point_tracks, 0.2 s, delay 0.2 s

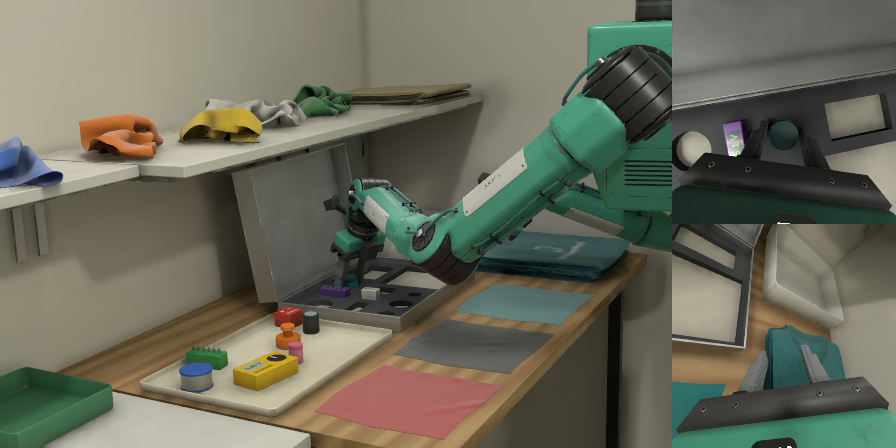R 344 15 2105, -32 43 84, 23 -83 52, 49. L 28 120 2028, -21 85 48, 75 -17 64, 46. Base. Camera 585, -4 -98 -21
0: (515.4, 205.4, 2.004)
1: (487.1, 242.6, 2.087)
2: (491.6, 217.0, 2.122)
10: (360.5, 231.5, 1.971)
11: (359.3, 275.8, 2.050)
12: (336.4, 282.4, 2.007)
base: (0.000, 0.000, 0.000)

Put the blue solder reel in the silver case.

0: (515.4, 205.4, 2.004)
1: (487.1, 242.7, 2.087)
2: (491.5, 217.0, 2.122)
10: (359.7, 221.5, 1.964)
11: (358.5, 266.3, 2.042)
12: (335.6, 272.8, 1.999)
